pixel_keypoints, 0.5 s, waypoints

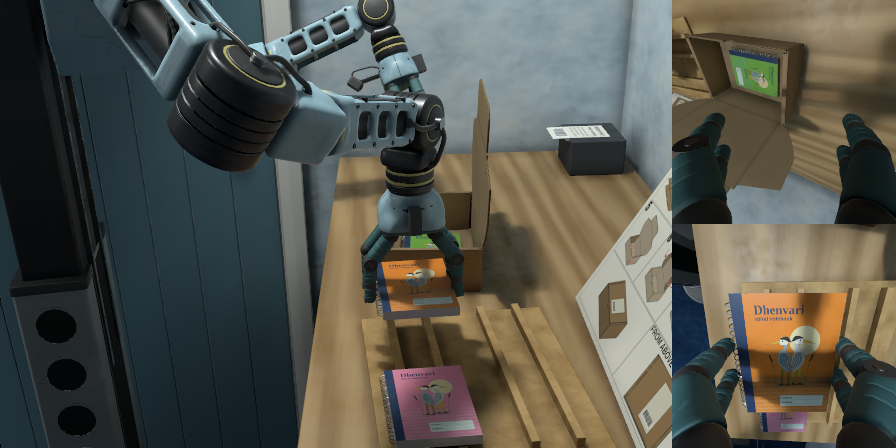R 99 77 1063, 5 91 41, 100 -7 2, 96, tips 18 -56 132, 19 56 132, -19 56 132, -19 -56 132. L 144 -169 1436, 32 94 -6, 8 3 100, 112, tips 19 66 132, 19 -66 131, -19 -66 131, -19 66 131. Base. Camera 610, -5 -91 -40

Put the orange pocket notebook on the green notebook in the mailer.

R586389649553504646620500639t500513502i500478502m500479502r500521502 L558262500t500500500i500500500m500500500r500500500 B500500500
